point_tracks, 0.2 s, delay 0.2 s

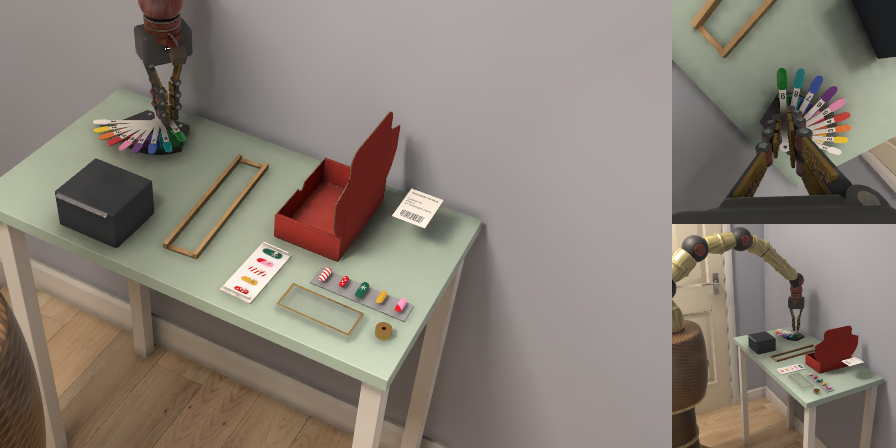R -314 -211 1678, -7 75 66, -87 28 -41, 8. Camera 1043, 8 -75 -66
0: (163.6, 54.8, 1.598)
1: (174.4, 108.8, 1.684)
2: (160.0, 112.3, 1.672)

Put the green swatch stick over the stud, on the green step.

0: (163.8, 56.7, 1.600)
1: (172.5, 111.1, 1.683)
2: (162.4, 113.5, 1.675)
